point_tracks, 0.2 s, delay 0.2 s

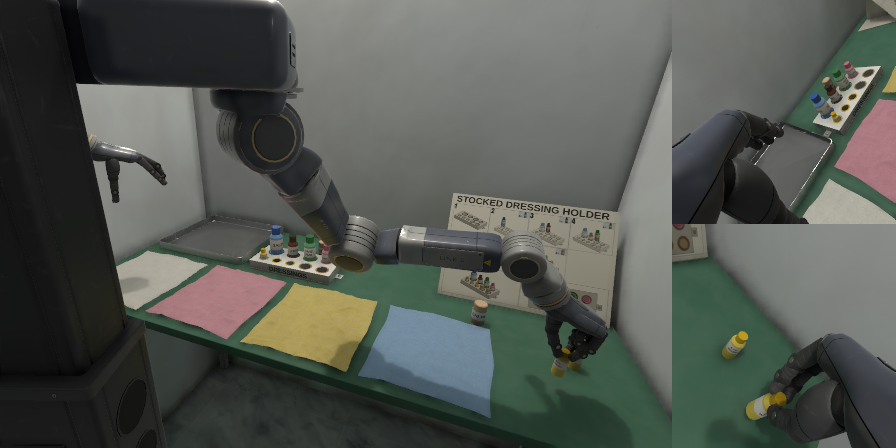R 433 240 654, 4 93 35, 100 -1 -9, 7, tips 15 34 124, 24 57 125, 6 56 126, -10 42 57, -22 42 51. L -504 -90 890, 17 85 50, -76 44 -48, 96, tips 15 12 123, 21 -106 124, 4 -106 125, -13 -107 122, -28 -104 102. Base. Camera 541, 3 -93 -36
0: (577.9, 295.5, 0.612)
1: (557.3, 350.1, 0.655)
2: (572.4, 350.4, 0.653)
3: (0.015, 0.034, 0.124)
4: (0.024, 0.057, 0.125)
5: (0.006, 0.056, 0.126)
6: (-0.010, 0.042, 0.057)
7: (-0.022, 0.042, 0.051)
10: (116.0, 143.0, 0.830)
11: (114.6, 197.1, 0.862)
12: (161.3, 179.6, 0.918)
13: (0.015, 0.012, 0.123)
14: (0.021, -0.106, 0.124)
15: (0.004, -0.106, 0.125)
16: (-0.013, -0.107, 0.122)
17: (-0.028, -0.104, 0.102)
base: (0.000, 0.000, 0.000)

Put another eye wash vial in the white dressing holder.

0: (531.0, 274.2, 0.651)
1: (516.3, 327.1, 0.694)
2: (526.7, 327.2, 0.693)
3: (0.016, 0.045, 0.121)
4: (0.023, 0.052, 0.124)
5: (0.006, 0.051, 0.123)
6: (-0.011, 0.042, 0.057)
7: (-0.021, 0.041, 0.052)
10: (115.9, 143.0, 0.831)
11: (114.6, 197.2, 0.862)
12: (161.3, 179.6, 0.918)
